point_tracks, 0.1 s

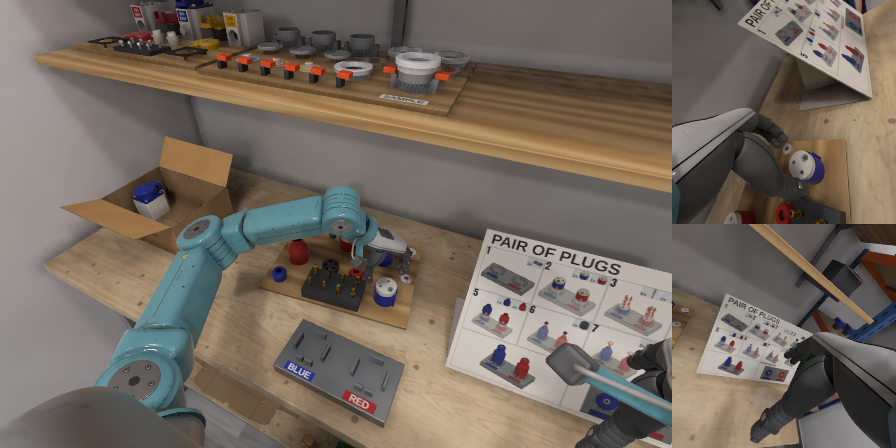R 266 170 303, 1 66 75, 80 -46 39, 96, tips 15 -12 123, 21 106 124, 4 106 125. L 111 111 723, -1 77 64, -93 23 -29, 64, tips 15 -8 125, 21 -87 126, 4 -87 125. Base. Camera 668, 0 -76 -65
0: (735.9, 360.3, 0.213)
1: (588.2, 449.4, 0.281)
2: (644.6, 365.1, 0.326)
3: (0.015, -0.012, 0.123)
4: (0.021, 0.106, 0.124)
5: (0.004, 0.106, 0.125)
10: (390.8, 232.5, 0.645)
11: (367.5, 277.8, 0.710)
12: (400.8, 267.4, 0.735)
13: (0.015, -0.008, 0.125)
14: (0.021, -0.087, 0.126)
15: (0.004, -0.087, 0.125)
base: (0.000, 0.000, 0.000)

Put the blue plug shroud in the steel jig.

0: (735.8, 360.4, 0.213)
1: (588.2, 449.3, 0.281)
2: (644.5, 365.1, 0.326)
10: (393.1, 238.2, 0.669)
11: (370.5, 281.4, 0.735)
12: (403.5, 271.2, 0.758)
13: (0.015, -0.007, 0.125)
